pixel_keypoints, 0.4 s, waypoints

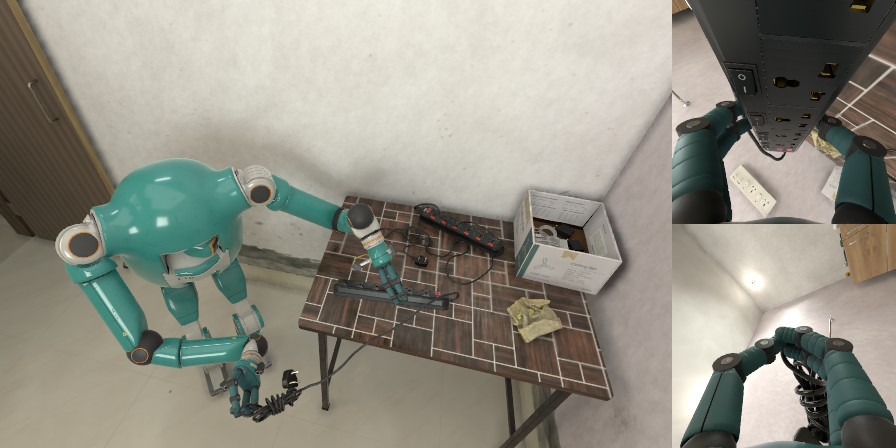R -226 424 841, 4 29 -96, 44 86 27, 0, tips 0 -5 142, 12 -1 139, -12 7 140. L 174 187 986, 46 89 -3, 22 -8 97, 62, tips 0 38 145, 12 -40 146, -12 -41 147. Camera 972, 0 -73 -68

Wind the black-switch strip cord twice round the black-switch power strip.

R415727484399781485405789485t500509495i500495497m500483490 L549524484566589447562589461t500470491i500524496m500529494
